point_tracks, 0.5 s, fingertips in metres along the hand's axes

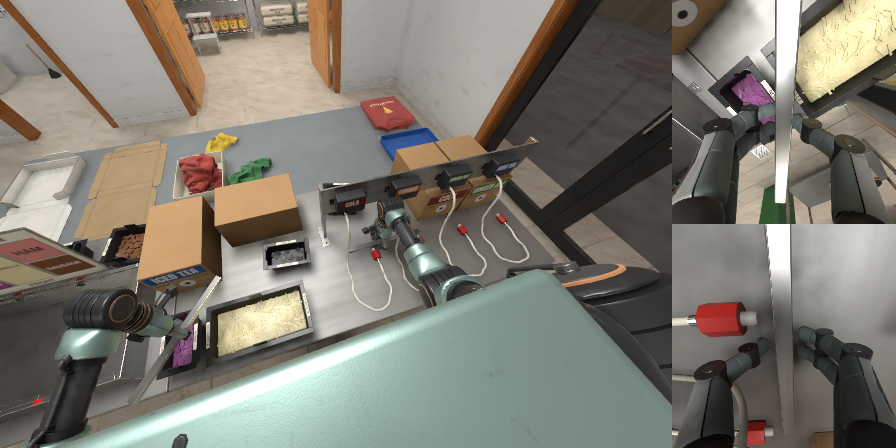R 175 71 928, -1 53 85, -30 -81 50, 29, tips 0 -24 145, 12 23 146, -12 22 146. L -412 280 593, 1 56 83, 93 30 -21, 14, tips 0 16 145, 12 -16 146, -12 -15 146. Base. Camera 1689, 0 -55 -83
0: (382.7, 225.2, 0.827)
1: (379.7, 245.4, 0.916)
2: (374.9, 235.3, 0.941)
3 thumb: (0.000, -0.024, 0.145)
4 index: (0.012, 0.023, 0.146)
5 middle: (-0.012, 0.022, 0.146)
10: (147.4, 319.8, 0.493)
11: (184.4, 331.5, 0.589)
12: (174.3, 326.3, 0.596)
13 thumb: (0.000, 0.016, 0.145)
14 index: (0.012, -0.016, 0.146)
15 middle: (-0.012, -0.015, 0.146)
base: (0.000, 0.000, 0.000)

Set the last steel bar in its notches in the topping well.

0: (385.9, 224.6, 0.829)
1: (382.3, 244.9, 0.918)
2: (377.5, 234.6, 0.944)
3 thumb: (0.000, -0.025, 0.145)
4 index: (0.012, 0.022, 0.146)
5 middle: (-0.012, 0.023, 0.146)
10: (147.3, 319.7, 0.493)
11: (182.3, 330.3, 0.590)
12: (176.2, 327.2, 0.595)
13 thumb: (0.000, -0.005, 0.135)
14 index: (0.012, 0.001, 0.139)
15 middle: (-0.012, 0.001, 0.139)
